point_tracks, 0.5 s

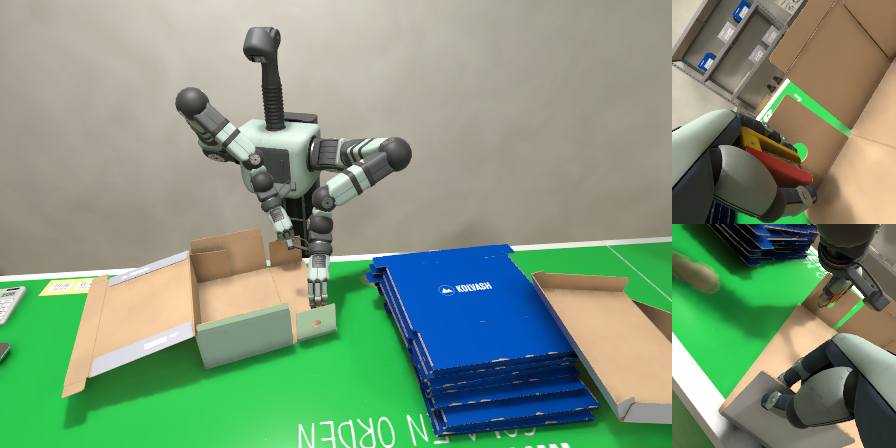R -132 53 1208, 27 77 58, 33 50 -80, 0, tips 13 35 104, 14 44 105, 5 38 53, -9 36 47. L -53 196 995, 1 97 24, -1 -24 97, 28, tips 13 -18 104, 18 -59 105, 3 -60 105, -10 -55 102. Base. Camera 766, -1 -85 -53
0: (278.2, 209.6, 1.138)
1: (291.3, 238.5, 1.216)
2: (292.9, 241.9, 1.200)
3: (0.013, 0.035, 0.104)
4: (0.014, 0.044, 0.105)
5: (0.005, 0.038, 0.053)
6: (-0.009, 0.036, 0.047)
10: (313.1, 255.2, 0.967)
11: (314.4, 296.2, 1.019)
12: (313.6, 304.4, 0.972)
13: (0.013, -0.018, 0.104)
14: (0.018, -0.059, 0.105)
15: (0.003, -0.060, 0.105)
16: (-0.010, -0.055, 0.102)
base: (0.000, 0.000, 0.000)

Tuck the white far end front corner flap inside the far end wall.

0: (278.3, 209.5, 1.138)
1: (291.4, 238.4, 1.216)
2: (292.9, 241.9, 1.200)
3: (0.014, 0.046, 0.100)
4: (0.016, 0.033, 0.100)
10: (309.1, 250.9, 0.987)
11: (310.6, 290.5, 1.039)
12: (310.1, 296.7, 1.008)
13: (0.013, -0.028, 0.102)
14: (0.017, -0.054, 0.104)
15: (0.003, -0.057, 0.104)
